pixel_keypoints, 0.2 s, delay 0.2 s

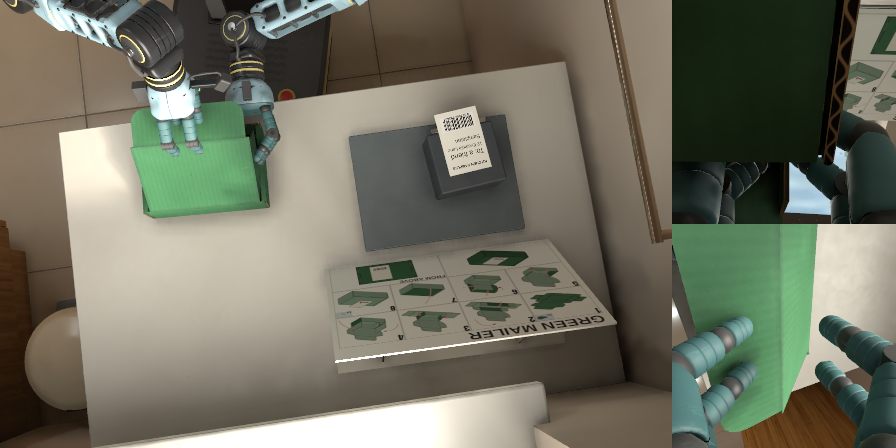R -241 -147 1153, 4 49 87, 9 87 -49, 43, tips 19 -28 131, 19 31 131, -19 31 131, -19 -28 131. L -142 -117 1254, 10 99 -5, 100 -10 2, 0, tips 19 7 130, 19 -6 130, -19 -7 130, -19 6 130. Base. Camera 2134, 0 -12 -99

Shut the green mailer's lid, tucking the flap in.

R336305522354350521353401520t500495501i500500500m500500500r500495501 L412298499426398499412400499t500484492i500524485m500524485r500475483 B500500500
